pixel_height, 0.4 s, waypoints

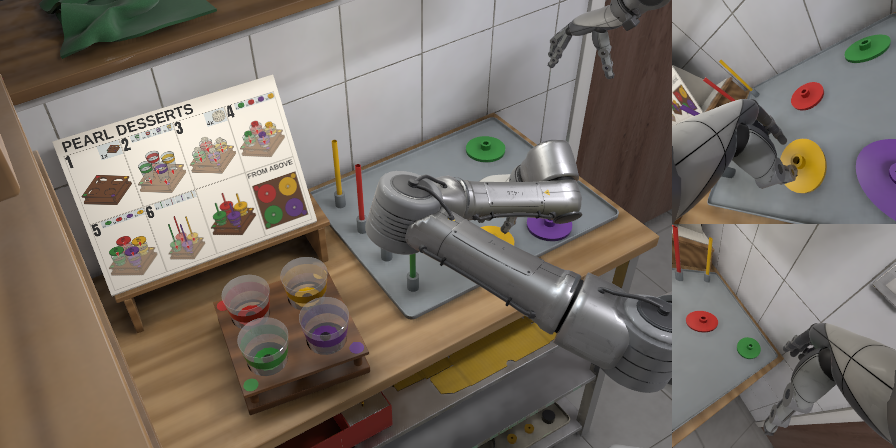R 456 866 1378, 0 100 0, -80 0 60, 104, tips 9 -10 133, 25 112 135, 6 113 135, -11 113 131. L 240 1045 1105, 0 100 0, 81 0 -59, 22, tips 14 -24 134, 17 -77 135, 7 -47 80, -11 -44 71. Base. Camera 1112, -5 68 73, 100 8 0

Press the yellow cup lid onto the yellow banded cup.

R580066246500500500500r500500500 L492223059501500500499t500500500i500500500m500500500r500500499 B500500500
